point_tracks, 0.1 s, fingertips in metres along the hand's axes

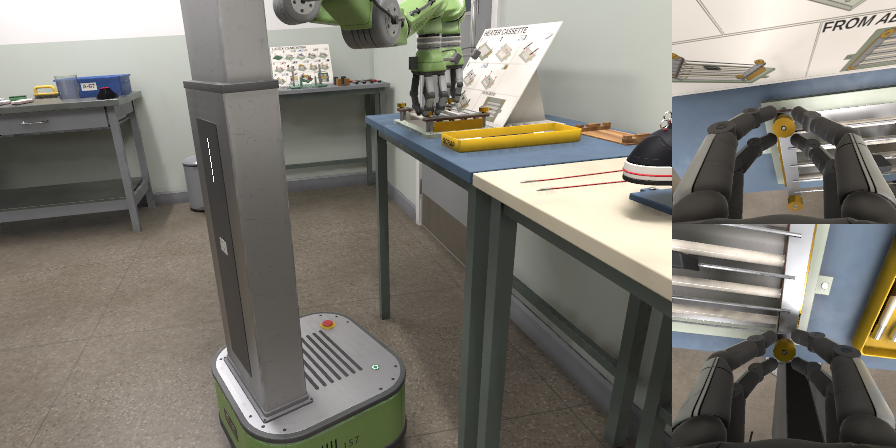R 241 -298 1236, 6 93 35, 32 32 -89, 15, tips 18 -15 147, 18 16 146, -18 16 146, -18 -16 147. L 354 -392 1471, 7 94 35, 2 35 -94, 15, tips 18 16 147, 18 -16 146, -18 -16 147, -18 16 146. Base. Camera 1055, -6 -94 -35
0: (427.6, 60.4, 1.194)
1: (423.9, 108.2, 1.252)
2: (430.5, 109.6, 1.221)
3 thumb: (0.018, -0.015, 0.147)
4 index: (0.018, 0.016, 0.146)
5 middle: (-0.018, 0.016, 0.146)
6 ring: (-0.018, -0.016, 0.147)
10: (449.5, 56.1, 1.429)
11: (450.2, 97.5, 1.455)
12: (447.4, 96.3, 1.488)
13 thumb: (0.018, 0.016, 0.147)
14 index: (0.018, -0.016, 0.146)
15 middle: (-0.018, -0.016, 0.147)
16 ring: (-0.018, 0.016, 0.146)
base: (0.000, 0.000, 0.000)

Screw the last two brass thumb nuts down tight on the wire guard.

0: (427.8, 60.7, 1.194)
1: (422.9, 108.9, 1.245)
2: (431.5, 109.3, 1.228)
3 thumb: (0.018, -0.011, 0.147)
4 index: (0.018, 0.011, 0.146)
5 middle: (-0.018, 0.012, 0.146)
6 ring: (-0.018, -0.011, 0.147)
10: (449.7, 56.0, 1.430)
11: (451.9, 97.0, 1.460)
12: (445.9, 96.6, 1.482)
13 thumb: (0.018, 0.011, 0.147)
14 index: (0.018, -0.011, 0.146)
15 middle: (-0.018, -0.011, 0.147)
16 ring: (-0.018, 0.012, 0.146)
